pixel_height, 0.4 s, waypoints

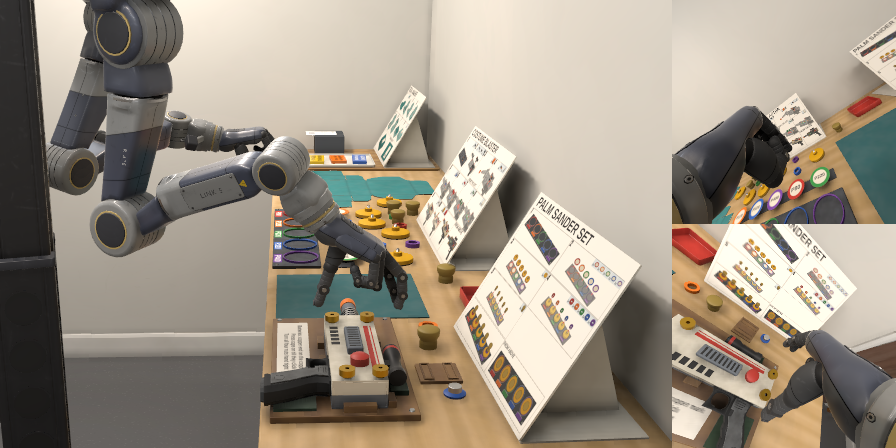R 39 454 1201, 0 100 0, 100 0 5, 96, tips 15 -12 123, 24 105 124, 6 106 125, -10 40 66, -22 39 60. L -128 394 1843, 64 76 4, -76 64 -4, 0, tips 21 -44 80, 17 -48 124, 6 -44 74, -10 -40 66, -22 -39 59. Base. Camera 614, 0 27 96, 100 -1 0

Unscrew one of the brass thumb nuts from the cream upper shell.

R349309150500560500479t500515501i500482501m500484500r500500501l500500500 L275168220t500500501i500500500m500500500r500500500l500500500 B500500500
